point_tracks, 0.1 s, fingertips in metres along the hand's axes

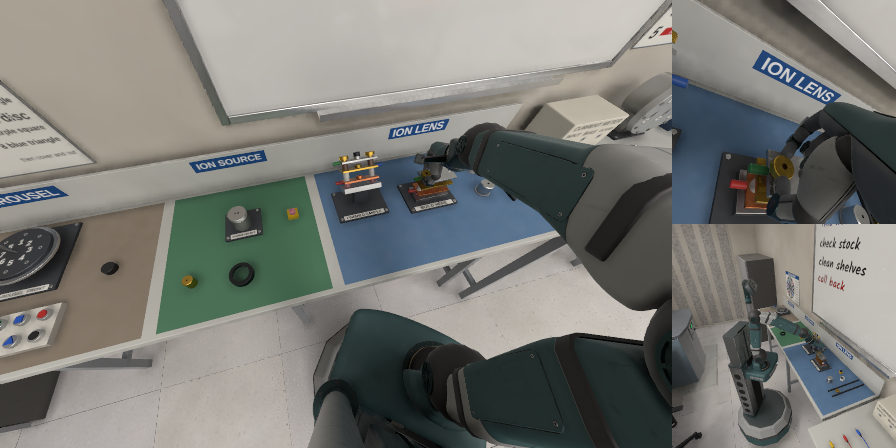R 245 -131 619, -7 48 88, 23 -85 48, 10, tips 12 29 107, 19 63 108, 6 45 63. Base. Head 23 58. Camera 547, 0 -53 -85
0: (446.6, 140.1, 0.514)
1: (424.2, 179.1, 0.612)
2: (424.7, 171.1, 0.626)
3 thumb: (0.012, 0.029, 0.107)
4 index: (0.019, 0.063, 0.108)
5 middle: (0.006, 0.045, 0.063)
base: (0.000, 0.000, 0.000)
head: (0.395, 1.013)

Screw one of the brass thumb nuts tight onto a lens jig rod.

0: (450.9, 142.5, 0.515)
1: (423.9, 178.3, 0.616)
2: (425.1, 173.1, 0.625)
3 thumb: (0.021, 0.051, 0.094)
4 index: (0.022, 0.042, 0.094)
